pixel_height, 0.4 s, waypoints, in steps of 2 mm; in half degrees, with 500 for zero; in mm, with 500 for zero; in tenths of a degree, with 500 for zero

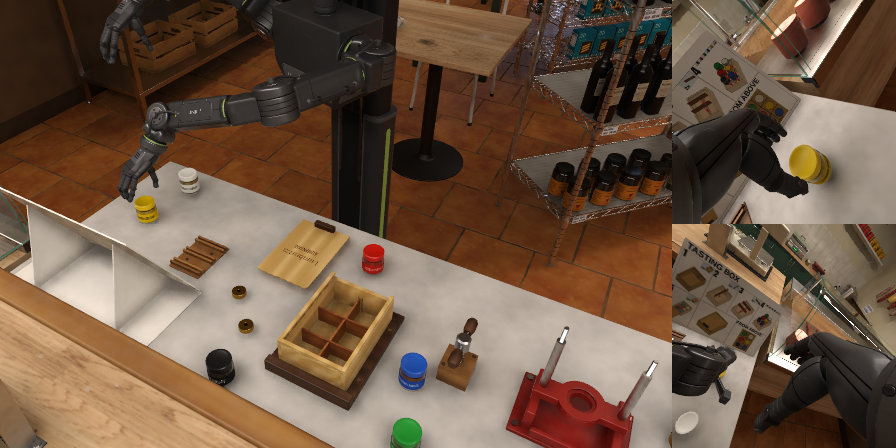R -477 525 1253, 0 100 0, -72 0 -69, 81, tips 13 -10 103, 18 89 104, 3 90 105, -11 90 102, -24 88 86. L -489 835 1137, 0 100 0, 78 0 62, 63, tips 12 -1 105, 18 -77 106, 3 -77 106, -11 -78 102, -23 -79 90. Base. Camera 1712, 0 64 77, 100 -1 0

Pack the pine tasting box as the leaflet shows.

R130052594500500500500 L140189439500500500497t500506500i497493500m501526489r500520495l501510502 B500500500
